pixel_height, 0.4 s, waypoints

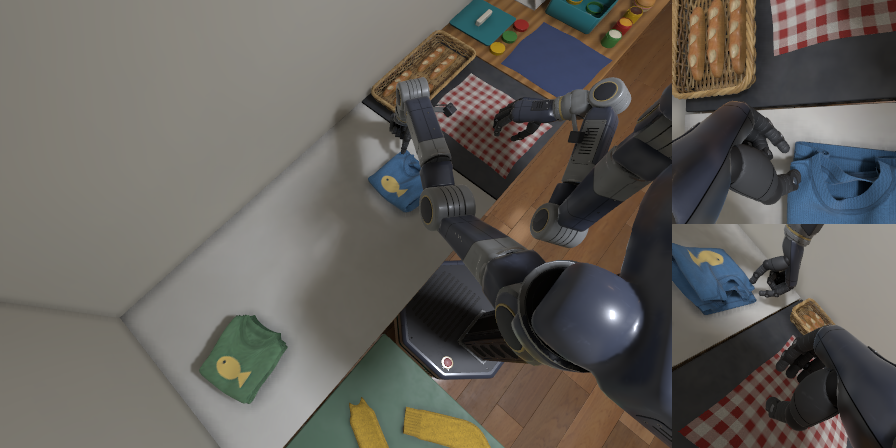R 450 813 568, -13 99 5, -91 -14 39, 32, tips 15 24 124, 21 70 125, 4 70 125, -13 71 122, -28 73 109. L 175 886 583, -9 90 -43, -18 -44 -88, 12, tips 15 -28 124, 15 -66 125, 7 -43 74, -10 -40 66, -22 -39 60. Base. Camera 930, -4 94 35, 100 4 0

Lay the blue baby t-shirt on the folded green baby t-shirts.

R506133117500500500499t500500500i500500500m500500500r500500500l500500500 L404142056500500500501t499500500i500500500m500500500r500499500l500500500 B499500500
